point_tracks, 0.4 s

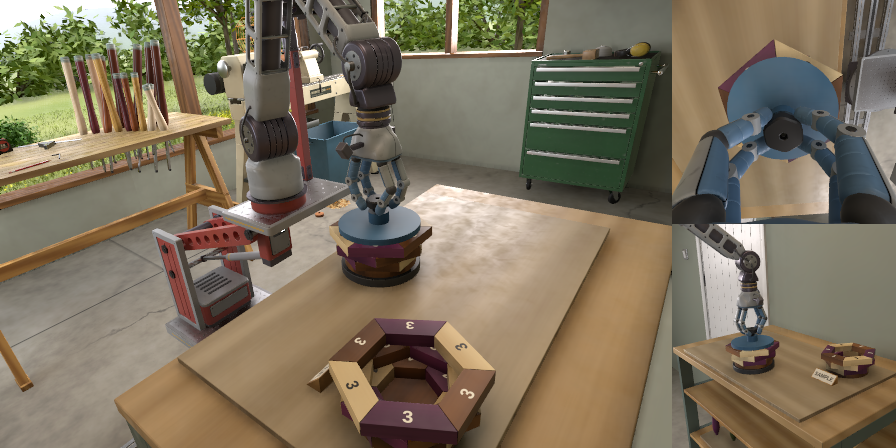R 79 -42 806, 8 90 44, -71 -25 65, 23, tips 19 -20 146, 18 19 146, -18 21 146, -18 -22 146. Base. Camera 472, -8 -90 -43
0: (373.7, 139.8, 0.753)
1: (385.3, 203.8, 0.791)
2: (367.7, 198.8, 0.820)
3: (0.019, -0.020, 0.146)
4: (0.018, 0.019, 0.146)
5: (-0.018, 0.021, 0.146)
6: (-0.018, -0.022, 0.146)
base: (0.000, 0.000, 0.000)

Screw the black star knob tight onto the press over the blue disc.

0: (374.3, 139.9, 0.753)
1: (386.4, 203.8, 0.791)
2: (367.6, 198.8, 0.820)
3: (0.019, -0.021, 0.146)
4: (0.018, 0.021, 0.146)
5: (-0.018, 0.023, 0.146)
6: (-0.018, -0.022, 0.147)
